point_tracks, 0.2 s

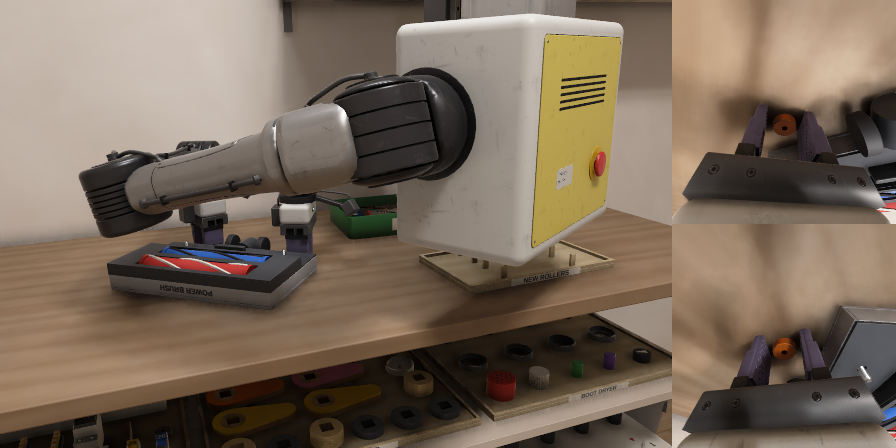R -67 56 1067, 3 96 27, -10 27 -96, 38. L -255 43 1136, 4 96 27, 58 20 -79, 39. Base. Camera 352, -3 -96 -27
0: (296.5, 190.3, 1.034)
1: (301.9, 247.9, 1.095)
2: (296.9, 257.8, 1.039)
10: (201.5, 185.7, 1.103)
11: (213.8, 247.9, 1.112)
12: (201.9, 241.1, 1.159)
base: (0.000, 0.000, 0.000)

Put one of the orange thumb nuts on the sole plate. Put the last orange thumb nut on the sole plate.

0: (296.5, 190.3, 1.035)
1: (300.4, 250.9, 1.077)
2: (298.6, 254.6, 1.057)
10: (201.4, 185.7, 1.103)
11: (209.8, 245.7, 1.127)
12: (205.5, 243.2, 1.144)
